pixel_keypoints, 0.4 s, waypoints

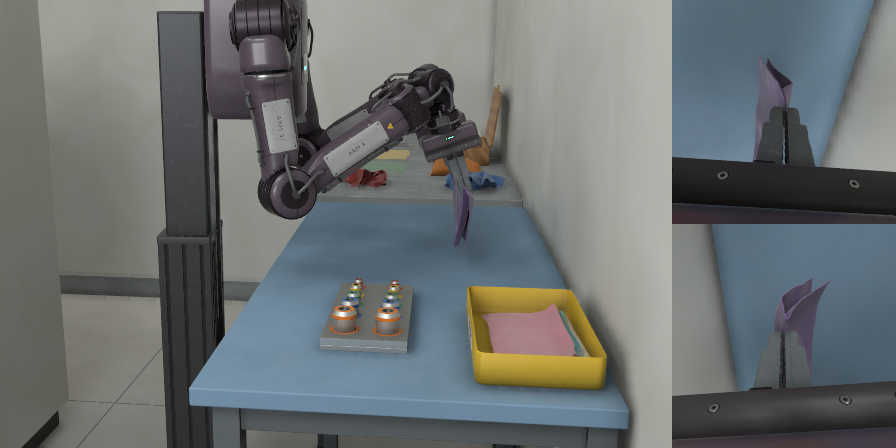R 258 -76 1658, 34 92 21, -94 32 10, 2. L 264 -118 1832, 33 92 21, 94 -32 -10, 2. Base. Camera 493, 0 -97 -23

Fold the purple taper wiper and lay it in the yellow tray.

R608358499631440500623445499 L600343500620417500613421499 B485384452
